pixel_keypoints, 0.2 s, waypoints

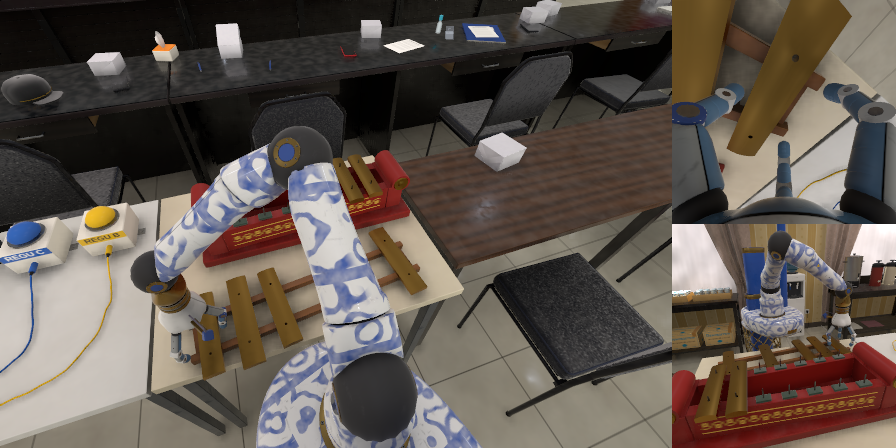R -324 252 725, -4 68 74, -93 25 -28, 98, tips 0 -57 147, 49 28 146, -49 28 146. Base. Camera 755, 0 -66 -75

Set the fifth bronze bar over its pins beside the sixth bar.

R345624504385649502337672506t500504500i495498500m505497500 B500500500
